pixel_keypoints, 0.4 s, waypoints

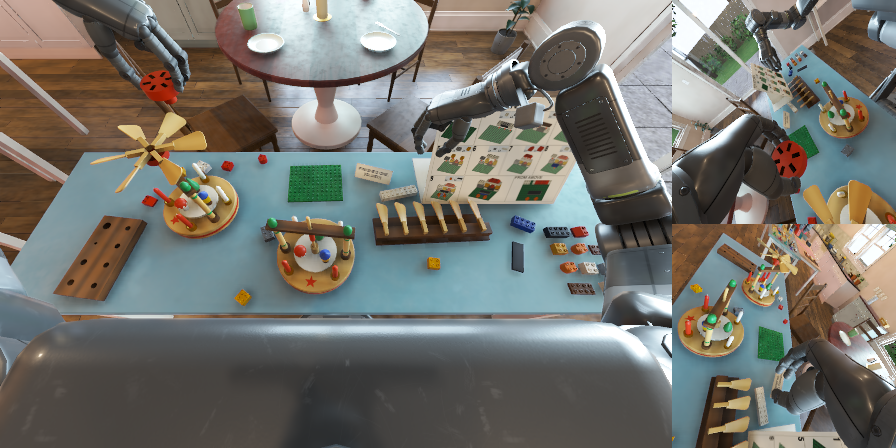R 200 -158 502, 0 46 89, -91 -37 19, 22, tips 15 29 125, 24 65 126, 6 65 125, -10 40 66, -21 39 60. L -305 -246 414, -1 46 89, -100 6 -4, 51, tips 14 -12 124, 24 -78 126, 6 -78 125, -10 -43 56, -22 -42 51. Base. Head 0 62. Camera 704, 0 -46 -89

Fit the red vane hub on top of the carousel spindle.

R620306500603390501586383499t500500500i500499500m500500500r500500499l500500499 L361218454382338477414347454t501481497i499509499m500509498r500501500l500500500 B500500500
